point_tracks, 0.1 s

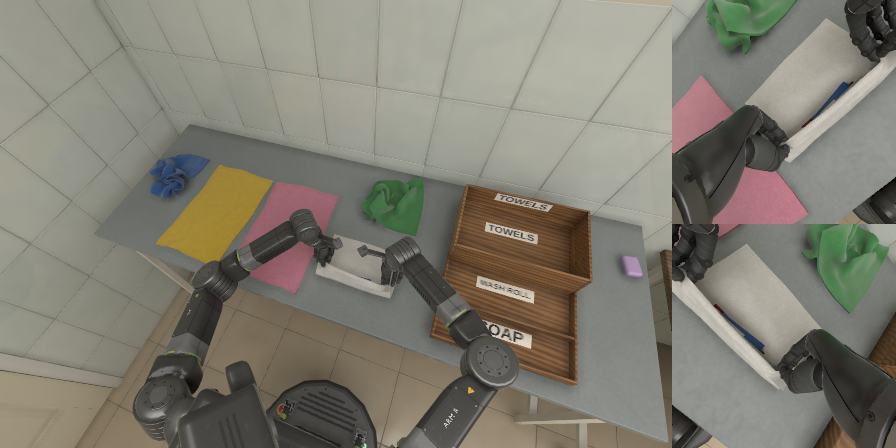R 152 186 1013, -10 85 52, 14 -50 85, 0, tips 13 51 119, 17 56 125, 4 57 125, -12 51 122, -28 53 110. L -38 133 1059, -10 85 52, -53 39 -75, 0, tips 12 -46 121, 17 -58 125, 3 -56 124, -13 -51 122, -28 -53 110. Base. Camera 1010, -7 -53 -84
0: (390.5, 251.5, 0.951)
1: (383.1, 284.2, 1.004)
2: (383.2, 280.0, 1.021)
3: (0.013, 0.051, 0.119)
4: (0.017, 0.056, 0.125)
5: (0.004, 0.057, 0.125)
6: (-0.012, 0.051, 0.122)
7: (-0.028, 0.053, 0.110)
10: (326.5, 233.0, 0.997)
11: (321.6, 264.8, 1.052)
12: (325.0, 261.9, 1.067)
13: (0.012, -0.046, 0.121)
14: (0.017, -0.058, 0.125)
15: (0.003, -0.056, 0.124)
16: (-0.013, -0.051, 0.122)
17: (-0.028, -0.053, 0.110)
base: (0.000, 0.000, 0.000)

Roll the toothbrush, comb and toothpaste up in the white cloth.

0: (391.4, 249.7, 0.958)
1: (383.8, 282.8, 1.008)
2: (383.9, 278.8, 1.026)
3: (0.018, 0.069, 0.109)
4: (0.020, 0.038, 0.118)
5: (0.004, 0.048, 0.121)
7: (-0.028, 0.052, 0.110)
10: (327.5, 231.3, 1.004)
11: (322.3, 263.5, 1.056)
12: (325.7, 260.7, 1.071)
13: (0.018, -0.069, 0.109)
14: (0.020, -0.039, 0.118)
15: (0.005, -0.049, 0.121)
17: (-0.027, -0.053, 0.110)
